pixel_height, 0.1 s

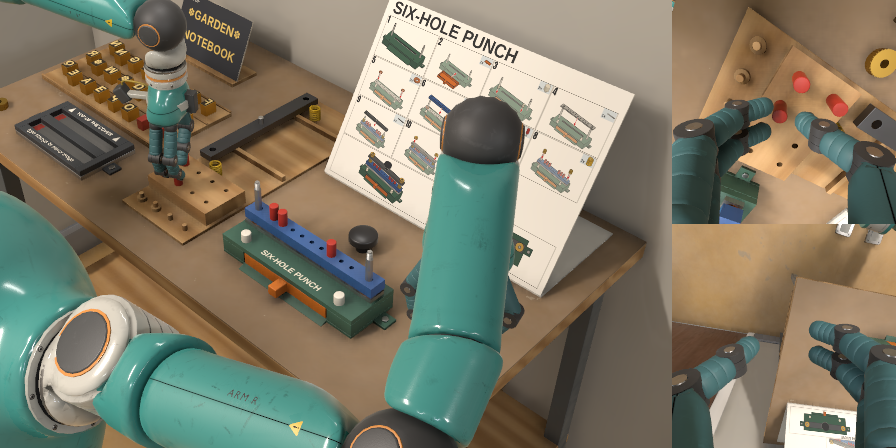R 131 696 682, 0 100 0, -86 0 51, 40, tips 0 -29 146, 12 28 146, -12 28 146. L -239 842 1168, 0 100 0, 25 0 97, 18, tips 0 18 146, 12 -17 147, -12 -18 146. Base. Camera 909, 0 64 77, 100 -1 0

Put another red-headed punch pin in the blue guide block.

R458324213500500500501t500500500i500500500m500500500 L177167057500500500492t500495500i500505500m500504500 B500500500
